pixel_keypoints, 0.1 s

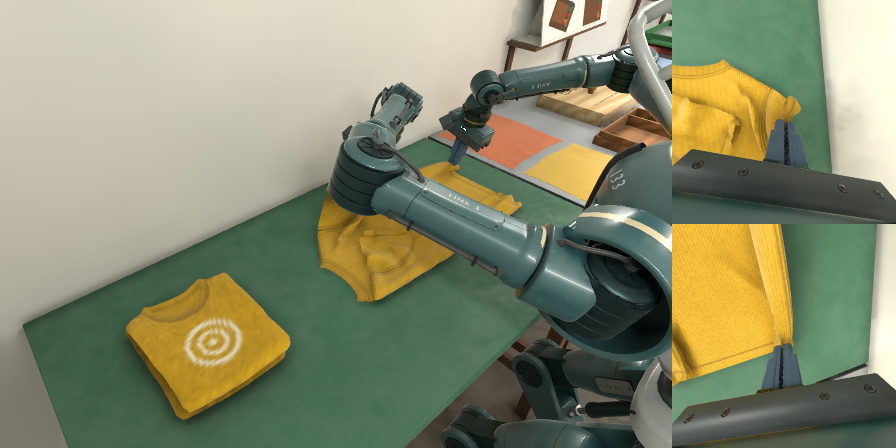R 304 -166 1157, -14 65 75, -63 -64 43, 2. L 25 -86 958, -46 65 60, -35 -76 55, 3. Base. Camera 638, -1 -79 -62

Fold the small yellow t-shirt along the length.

R638347493624408494615397496 L546375485513431488519447485 B500500500
